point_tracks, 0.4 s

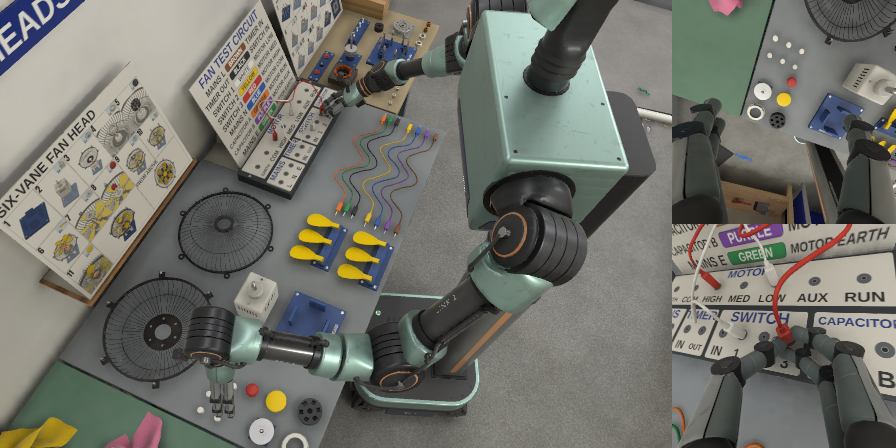R -35 -369 1632, -78 35 52, 15 -70 69, 0, tips 0 -6 143, 12 14 146, -12 1 144. L -205 289 971, -4 51 86, 5 -86 51, 126, tips 0 75 145, 12 -74 147, -12 -74 147. Base. Camera 2070, 5 -51 -86
0: (353.5, 92.6, 1.569)
1: (323.8, 112.0, 1.625)
2: (324.8, 108.7, 1.639)
3: (0.000, -0.006, 0.143)
4: (0.012, 0.014, 0.146)
5: (-0.012, 0.001, 0.144)
10: (220.2, 353.9, 0.868)
11: (235.4, 334.8, 1.008)
12: (223.4, 410.7, 0.934)
13: (0.000, 0.075, 0.145)
14: (0.012, -0.074, 0.147)
15: (-0.012, -0.074, 0.147)
base: (0.000, 0.000, 0.000)

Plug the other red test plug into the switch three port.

0: (353.7, 95.5, 1.577)
1: (324.3, 115.0, 1.633)
2: (325.3, 111.6, 1.647)
3: (0.000, 0.021, 0.125)
4: (0.012, -0.013, 0.134)
5: (-0.012, -0.017, 0.133)
10: (219.5, 353.1, 0.869)
11: (234.9, 334.3, 1.009)
12: (222.8, 410.1, 0.934)
